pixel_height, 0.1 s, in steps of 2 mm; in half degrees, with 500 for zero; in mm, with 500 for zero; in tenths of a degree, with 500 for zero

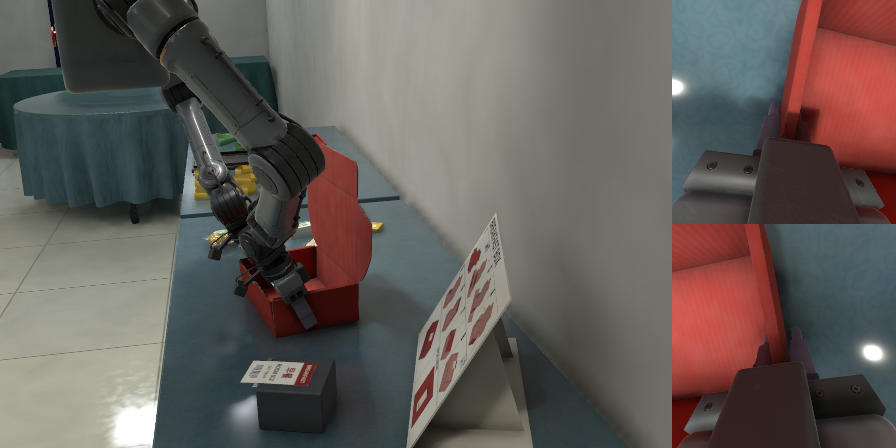R -90 668 1480, 38 92 12, 34 -2 -94, 19. L -188 671 1735, 38 91 14, 35 0 -94, 13. Base. Camera 1479, -1 30 95, 100 4 0

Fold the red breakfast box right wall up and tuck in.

R308320405497502496506 L269277403500499501491 B500500500
